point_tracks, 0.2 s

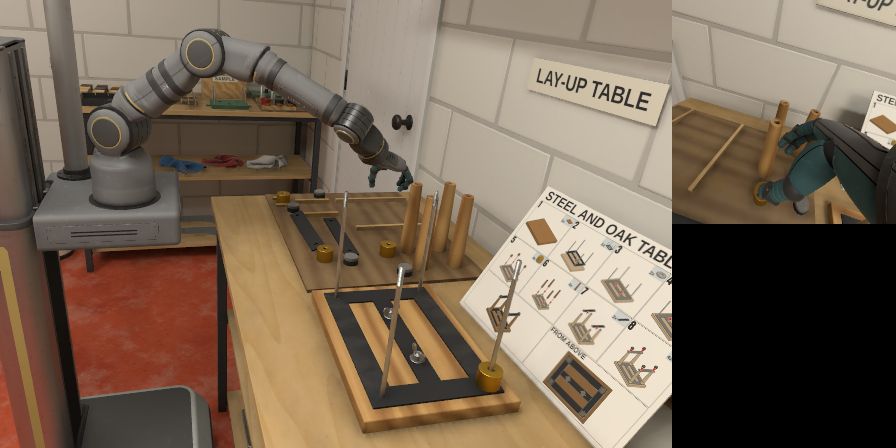R 115 -91 1164, -13 59 80, 99 4 12, 51, tips 13 8 105, 20 71 105, 5 71 106. Base. Camera 571, 9 -91 -40
0: (397.2, 145.8, 1.068)
1: (370.2, 182.3, 1.160)
2: (400.6, 183.9, 1.169)
3: (0.013, 0.008, 0.105)
4: (0.020, 0.071, 0.105)
5: (0.005, 0.071, 0.106)
base: (0.000, 0.000, 0.000)

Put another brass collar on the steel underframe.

0: (395.8, 178.5, 1.104)
1: (370.7, 211.2, 1.197)
2: (400.6, 213.1, 1.203)
3: (0.013, 0.007, 0.105)
5: (0.005, 0.072, 0.106)
